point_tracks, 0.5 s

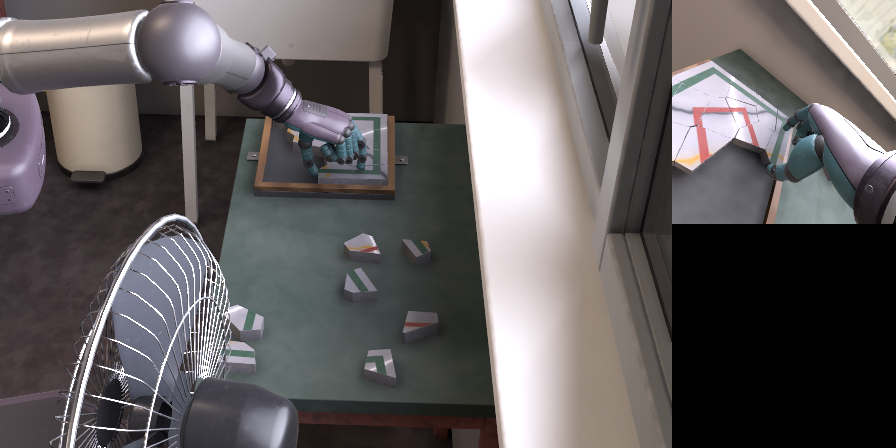R 1 -93 1795, 17 79 60, 99 -12 -11, 41, tips 15 9 125, 15 85 125, 7 44 74, -10 41 66, -22 39 60. Base. Camera 1052, 1 -80 -60
0: (323.0, 101.0, 1.724)
1: (317.2, 167.2, 1.799)
2: (354.6, 162.3, 1.792)
3: (0.015, 0.009, 0.125)
4: (0.015, 0.085, 0.125)
5: (0.007, 0.044, 0.074)
6: (-0.010, 0.041, 0.066)
7: (-0.022, 0.039, 0.060)
base: (0.000, 0.000, 0.000)

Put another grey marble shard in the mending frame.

0: (323.1, 90.2, 1.708)
1: (317.4, 157.4, 1.783)
2: (354.8, 152.5, 1.776)
3: (0.015, 0.009, 0.124)
4: (0.016, 0.085, 0.125)
6: (-0.010, 0.040, 0.065)
7: (-0.021, 0.039, 0.060)
